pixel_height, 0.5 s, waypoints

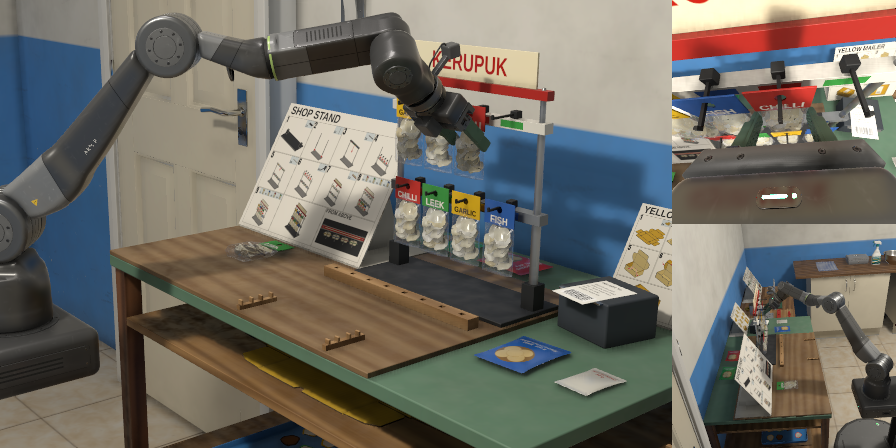R 228 320 1766, 60 64 48, 63 0 -78, 63. Base. Camera 617, 0 26 97, 100 -1 0

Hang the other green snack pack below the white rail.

R466140296499500500515 B500501500
